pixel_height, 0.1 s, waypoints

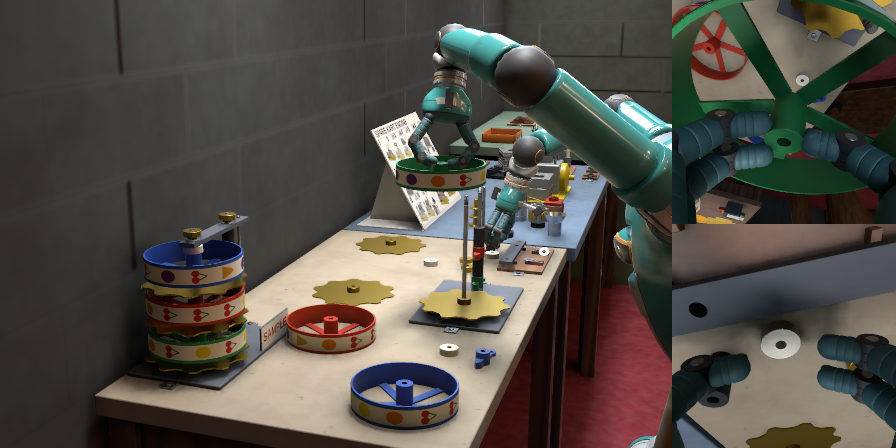R 370 565 2034, -28 96 6, -47 -9 -88, 43, tips 0 -30 129, 12 29 131, -12 29 130. L 186 298 1597, -13 93 -35, 99 12 -6, 17, tips 0 19 130, 12 -16 131, -12 -14 130. Base. Camera 597, 0 24 97, 100 1 0

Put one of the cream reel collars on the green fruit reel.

R494243034t500500500i500499500m500500501 L449166298501537500486t500482488i500517489m500512494 B500500500
